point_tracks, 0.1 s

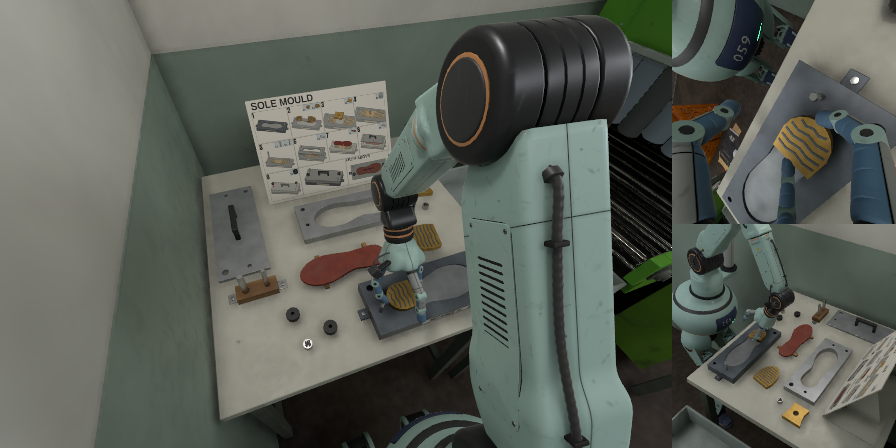R 155 168 664, 17 93 32, -27 -27 93, 89, tips 0 -63 147, 37 28 147, -39 29 147. Base. Head -19 50. Camera 1526, 0 -65 -76
0: (399.6, 249.9, 0.626)
1: (417.9, 312.2, 0.614)
2: (394.0, 287.3, 0.715)
3: (0.000, -0.063, 0.147)
4: (0.037, 0.028, 0.147)
5: (-0.039, 0.029, 0.147)
base: (0.000, 0.000, 0.000)
head: (-0.325, 0.869)

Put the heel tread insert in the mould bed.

0: (400.2, 250.4, 0.624)
1: (418.5, 312.7, 0.612)
2: (394.8, 288.0, 0.712)
3: (0.000, -0.065, 0.147)
4: (0.029, 0.038, 0.146)
5: (-0.027, 0.036, 0.145)
